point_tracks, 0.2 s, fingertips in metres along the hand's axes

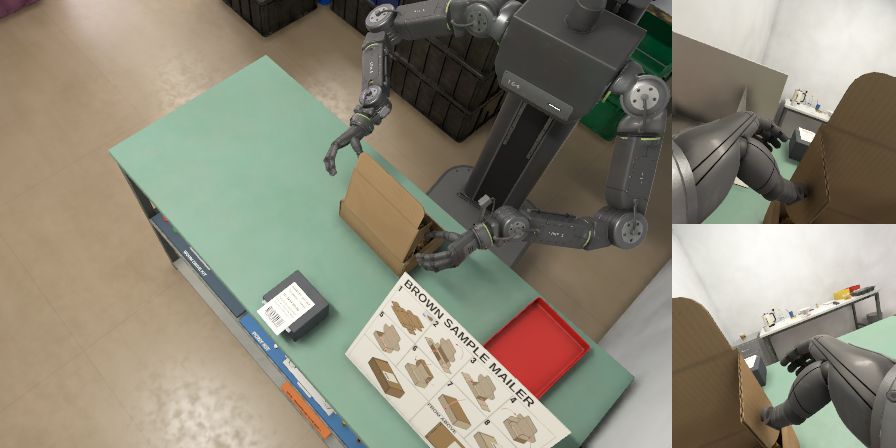R 28 -135 1355, 8 99 -7, -96 6 -26, 56, tips 12 5 104, 18 74 105, 3 73 105, -10 74 102, -23 75 92. L 207 52 1257, -89 -5 46, 35 -72 60, 56, tips 12 -5 104, 18 -74 105, 3 -73 105, -11 -74 102, -23 -74 92. Base. Camera 2084, 4 -48 -88
0: (342.0, 122.2, 1.363)
1: (360.5, 168.6, 1.365)
2: (331.4, 169.7, 1.345)
3 thumb: (0.012, 0.005, 0.104)
4 index: (0.018, 0.074, 0.105)
5 middle: (0.003, 0.073, 0.105)
6 ring: (-0.010, 0.074, 0.102)
7 little: (-0.023, 0.075, 0.092)
10: (475.8, 248.8, 1.202)
11: (427.9, 233.5, 1.280)
12: (419.8, 257.7, 1.234)
13 thumb: (0.012, -0.005, 0.104)
14 index: (0.018, -0.074, 0.105)
15 middle: (0.003, -0.073, 0.105)
16 ring: (-0.011, -0.074, 0.102)
17 little: (-0.023, -0.074, 0.092)
base: (0.000, 0.000, 0.000)

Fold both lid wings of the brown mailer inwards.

0: (338.8, 127.9, 1.348)
1: (363.5, 172.1, 1.358)
2: (334.5, 177.4, 1.333)
3 thumb: (0.014, 0.002, 0.104)
10: (468.2, 249.5, 1.196)
11: (424.6, 230.5, 1.282)
12: (412.0, 253.7, 1.238)
13 thumb: (0.015, -0.003, 0.105)
14 index: (0.018, -0.073, 0.105)
17 little: (-0.023, -0.075, 0.092)
